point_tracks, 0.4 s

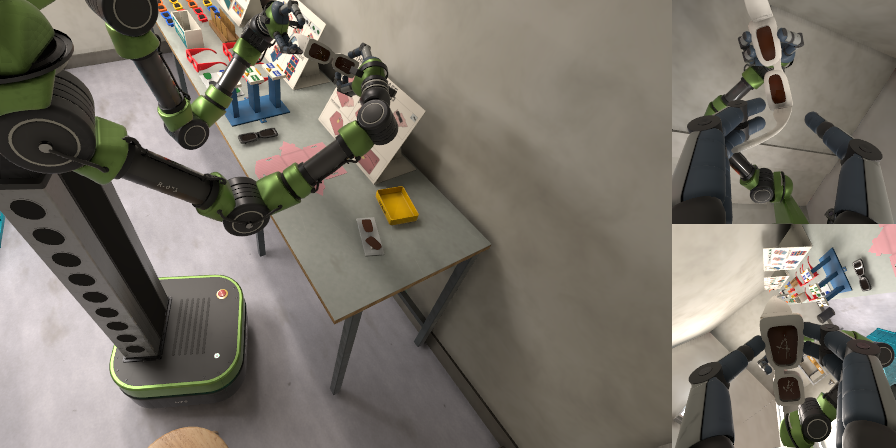R 28 -391 968, -40 -52 75, -42 83 36, 38, tips 0 -28 145, 12 27 146, -12 27 146. L -93 -473 972, 56 60 -57, 20 -76 -62, 43, tips 0 32 145, 12 -28 147, -12 -28 146. Base. Camera 949, 8 -64 -76
0: (369.1, 77.6, 0.878)
1: (351.4, 54.2, 0.957)
2: (341.4, 77.1, 0.978)
3: (0.000, -0.028, 0.145)
4: (0.012, 0.027, 0.146)
5: (-0.012, 0.027, 0.146)
10: (275.3, 18.9, 1.040)
11: (299.6, 19.8, 0.952)
12: (296.2, 46.7, 0.991)
13: (0.000, 0.032, 0.145)
14: (0.012, -0.028, 0.147)
15: (-0.012, -0.028, 0.146)
base: (0.000, 0.000, 0.000)

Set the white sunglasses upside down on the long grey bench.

0: (372.0, 103.1, 0.880)
1: (356.4, 74.6, 0.954)
2: (346.5, 90.0, 0.971)
3: (0.000, 0.006, 0.131)
4: (0.012, -0.003, 0.134)
5: (-0.012, -0.003, 0.134)
10: (274.3, 28.6, 1.014)
11: (300.7, 30.0, 0.929)
12: (301.5, 55.4, 0.971)
13: (0.000, 0.030, 0.145)
